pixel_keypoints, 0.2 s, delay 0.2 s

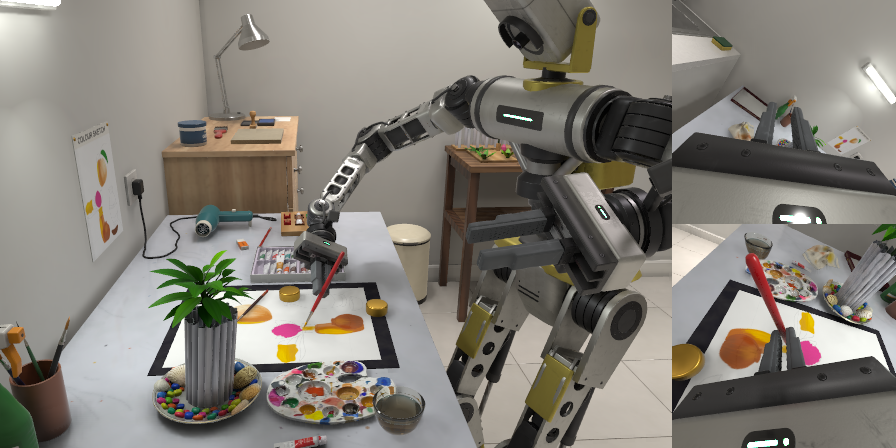R -31 135 1094, 2 75 -67, -84 -35 -42, 8. L 140 20 497, -99 14 -9, -16 -74 66, 22. Base. Camera 572, 0 -94 -34

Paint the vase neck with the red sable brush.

R493527506498596506489591509 L768504500 B500500500
